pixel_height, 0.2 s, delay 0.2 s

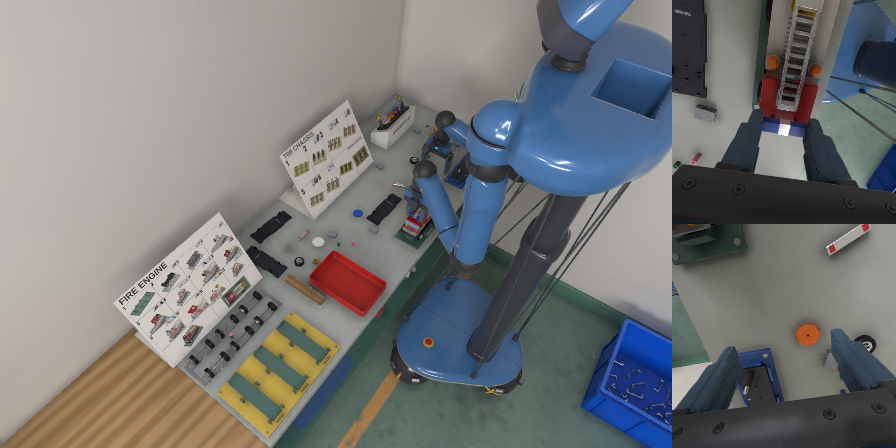R 402 1327 1368, 0 100 0, -79 0 61, 94. L 292 1312 1091, 0 100 0, 79 0 -61, 44. Base. Camera 1444, 0 78 62, 100 0 0

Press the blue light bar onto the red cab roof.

R434164117 L414216121500499500490 B500500500
